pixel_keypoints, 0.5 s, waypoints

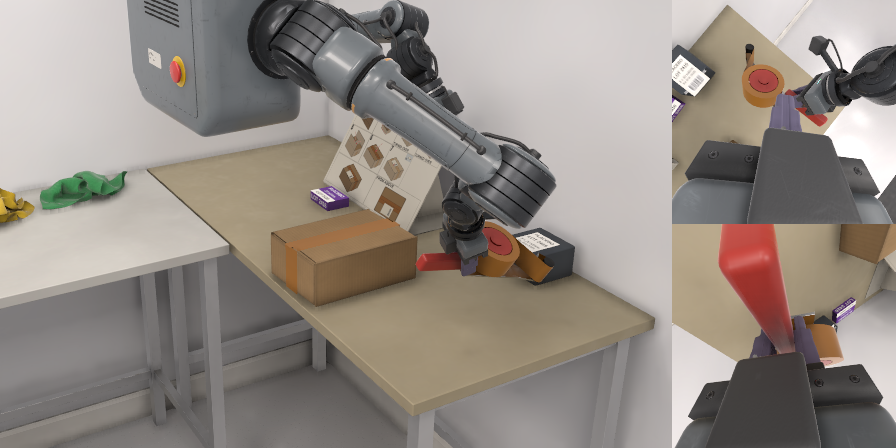R 249 74 1808, 10 56 83, -37 -75 55, 26. L 241 -129 1768, 49 87 8, -50 35 -79, 0. Base. Camera 972, 1 -91 -41

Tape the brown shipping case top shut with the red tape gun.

R674518524688579519681571512 L593315501622400501626395501 B500500500
